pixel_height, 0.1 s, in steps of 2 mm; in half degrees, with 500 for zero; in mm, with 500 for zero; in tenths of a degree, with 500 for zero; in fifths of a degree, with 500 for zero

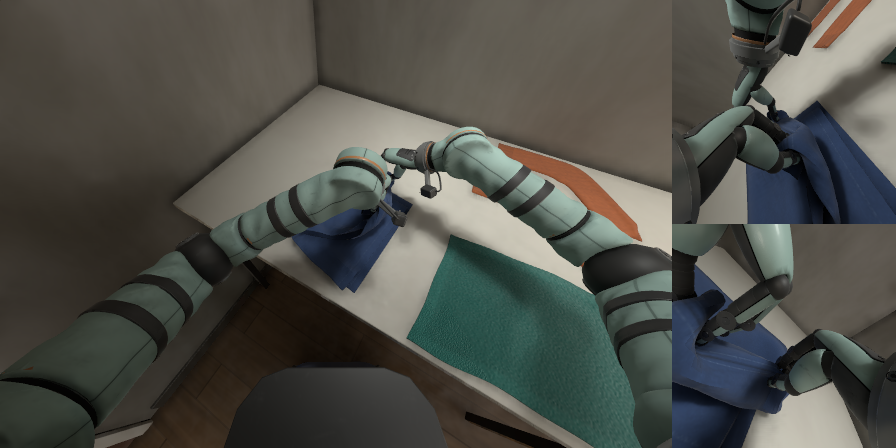R 119 418 409, -21 96 18, -74 -28 62, 4, tips 13 27 105, 18 43 106, 3 44 107. L 91 408 315, 2 100 5, -47 6 -88, 4, tips 13 -26 105, 18 -44 106, 2 -41 106. Base. Head 0 42. Camera 1232, 0 84 54, 100 0 0

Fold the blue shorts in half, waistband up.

R382178403502500502496t504535483i497480489m502485492 L376207406499501500496t503466484i497525487m503512493 B500500500
